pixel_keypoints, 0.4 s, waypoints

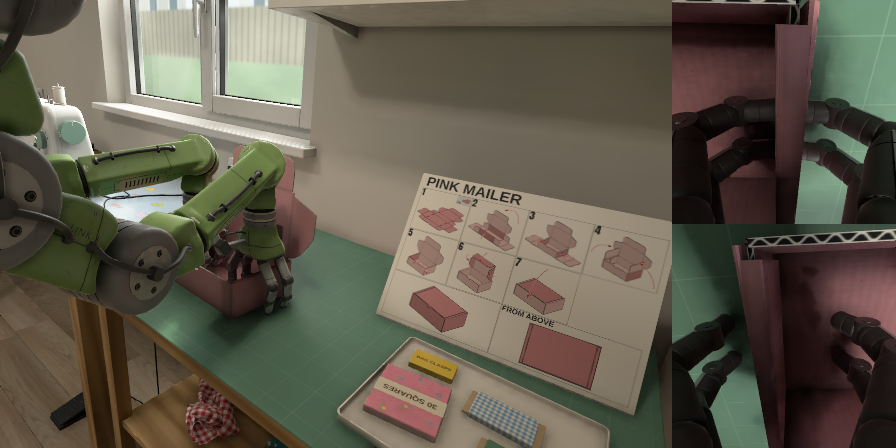R -151 139 763, -8 94 32, -77 -26 58, 78, tips 19 -48 146, 18 47 146, -18 52 146, -18 -48 147. L -310 100 884, -10 94 33, -78 -28 56, 7, tips 19 13 125, 18 -10 126, -18 -10 126, -18 12 126. Base. Camera 417, 9 -94 -33

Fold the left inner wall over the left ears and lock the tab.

R420530507439629498404602504t500500500i500502502m500504501r500500500 L362487499360558499365562503t500491498i500515494m500515494r500480491 B500500500
